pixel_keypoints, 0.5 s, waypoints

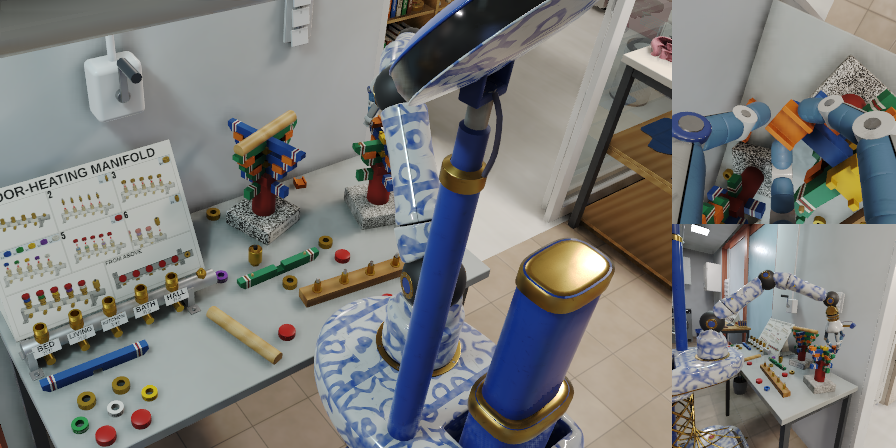R 97 -259 1857, -26 50 82, 40 84 -38, 28, tips 0 -20 145, 20 9 146, -21 10 146. Base. Camera 1964, 9 -76 -64

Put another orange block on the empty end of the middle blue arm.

R554290500534324502544353499t500493501i505505500m496504500 B500500500
